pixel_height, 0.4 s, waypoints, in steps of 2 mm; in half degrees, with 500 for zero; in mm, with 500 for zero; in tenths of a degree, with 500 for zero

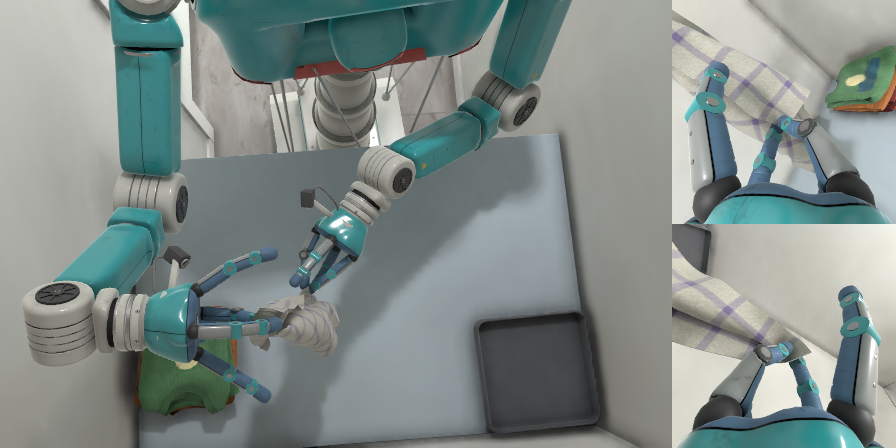R -75 607 -29, 99 14 0, 13 -96 -23, 0, tips 0 4 121, 75 0 122, 0 9 127, -84 0 118. L -46 843 18, -58 6 -81, -80 13 59, 0, tips 0 -1 122, 75 0 122, 0 -7 128, -75 0 122. Base. Camera 1932, 0 99 13, 100 0 0

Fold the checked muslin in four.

R258337659498514503500t500529470i500500500m500452443r499500499 L325293545498495485500t500469469i500500500m500553440r500500500
